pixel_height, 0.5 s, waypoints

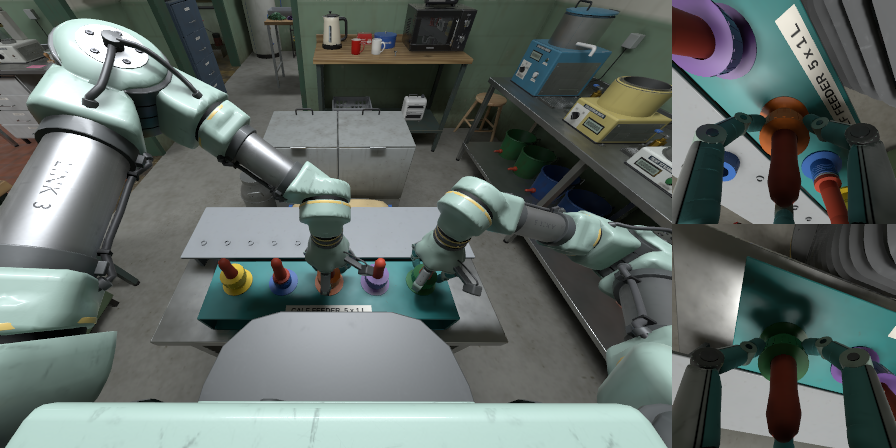R 212 492 248, 0 100 0, -98 0 20, 48, tips 0 -32 146, 27 16 146, -29 16 146. L -17 487 250, 0 100 0, -10 0 -100, 48, tips 0 32 146, 27 -16 145, -29 -16 145. Base. Head 0 50. Camera 619, 0 77 64, 100 0 0

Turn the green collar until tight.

R424275127500500500485t500518494i478489490m521486491 L328274130500603500485t500484495i481511492m519511493 B500500500
